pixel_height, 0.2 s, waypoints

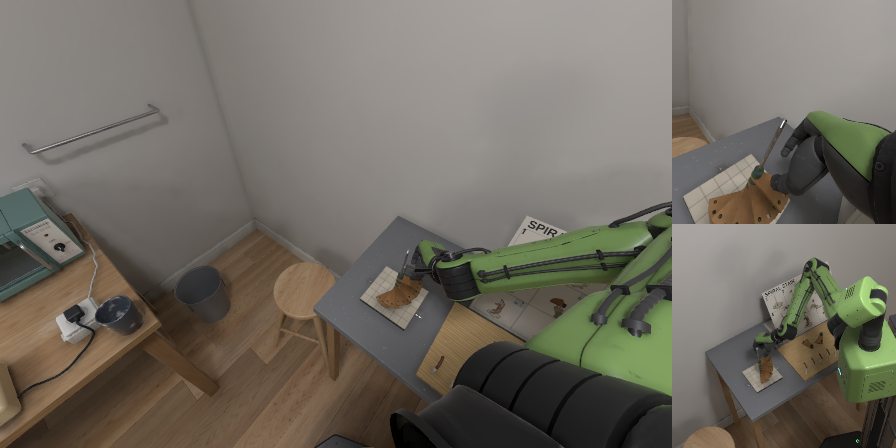R 205 591 412, -15 97 18, 25 -14 96, 18, tips 15 24 124, 15 70 126, 7 43 74, -10 40 66. Base. Head -29 46. Camera 743, 0 72 70, 100 0 0

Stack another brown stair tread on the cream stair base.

R415260182500500500501t500500500i500500500m500500500r500500500 B500500500 E502500
